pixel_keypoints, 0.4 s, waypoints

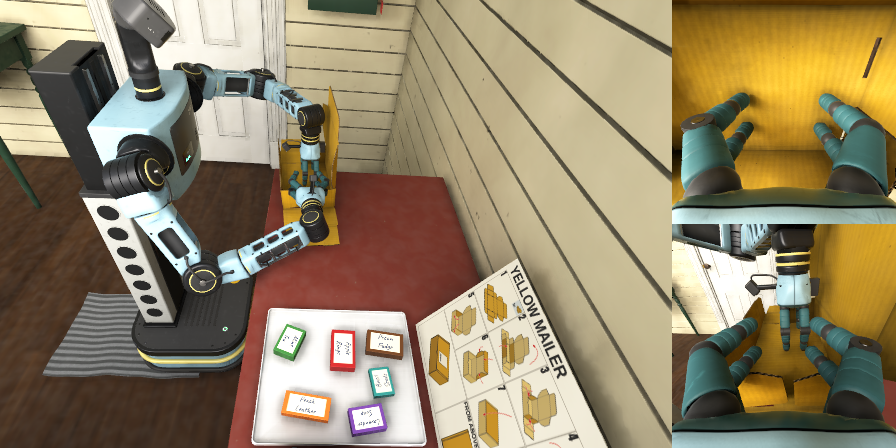R -88 -137 1159, -14 -65 75, 98 0 18, 53, tips 18 -35 131, 19 35 131, -19 33 131, -19 -35 132. L -94 -175 1317, -8 72 69, -13 -70 71, 71, tips 19 44 131, 19 -43 131, -19 -44 131, -19 44 131. Base. Camera 1594, 8 -72 -69

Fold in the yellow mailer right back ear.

R475467510464432511480432508t500507499i500491498m500492498r500510498 L473383505471414507473440502t501503500i500499500m500501500r500499500
